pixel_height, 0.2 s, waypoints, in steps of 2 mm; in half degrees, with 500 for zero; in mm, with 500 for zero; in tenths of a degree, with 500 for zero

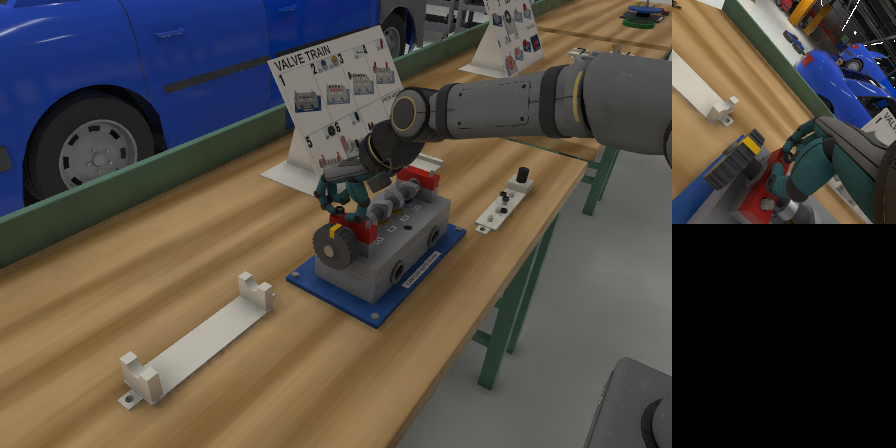R 19 409 628, -1 100 1, -81 -1 59, 9, tips 15 23 91, 15 54 91, 5 37 57. Base. Camera 1388, 2 56 83, 100 -3 0

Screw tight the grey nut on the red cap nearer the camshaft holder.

R346213489500500499499t500501500i500499500m500499502 B500500500
